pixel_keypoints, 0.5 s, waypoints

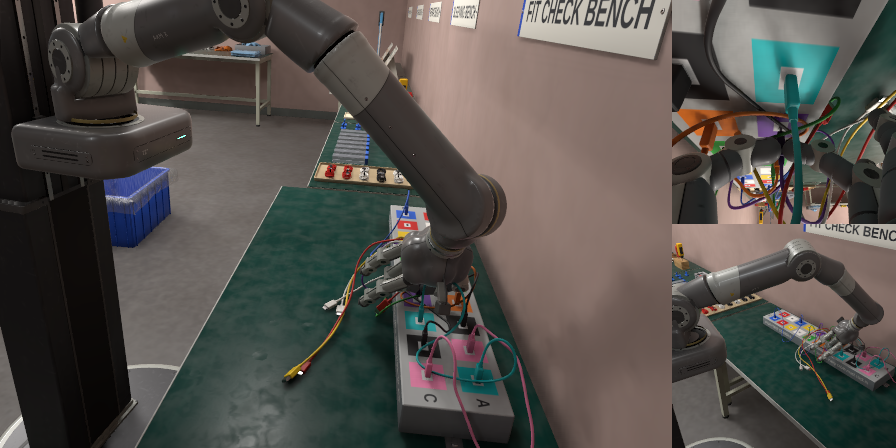R 148 118 907, -10 51 85, -99 -11 -4, 1, tips 0 -15 159, 30 94 177, 0 9 160, -30 94 176. Base. Camera 1280, 6 -92 -39

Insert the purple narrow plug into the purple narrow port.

R597555502583599502575598502t500514491m500479486r500500500 B500500501
